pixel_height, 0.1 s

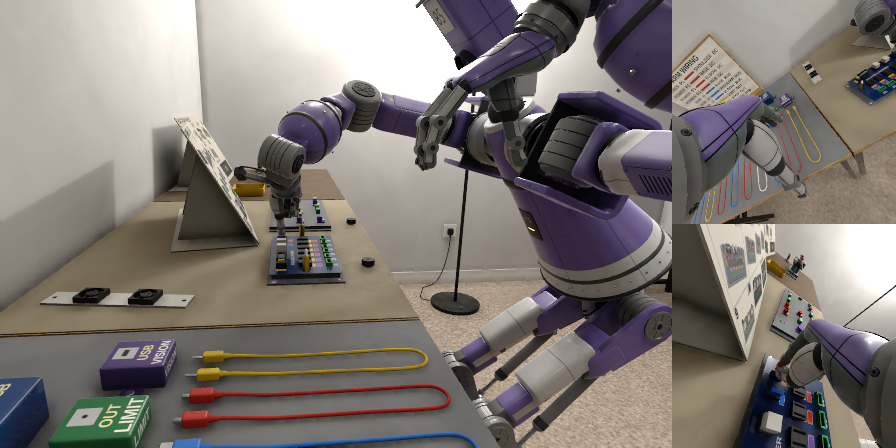R -119 276 956, -2 99 12, 0 -12 99, 0, tips 16 42 123, 19 55 126, 7 45 63, -11 43 55. L 161 58 520, 0 100 0, 99 0 11, 96, tips 15 12 123, 21 -106 124, 4 -106 125, -13 -107 122. Base. Camera 317, 0 26 96, 100 -1 0

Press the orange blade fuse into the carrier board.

R282232033500500499500t503517493i501479491m500500500r500500500 L470156259t500500500m500500500 B500500500
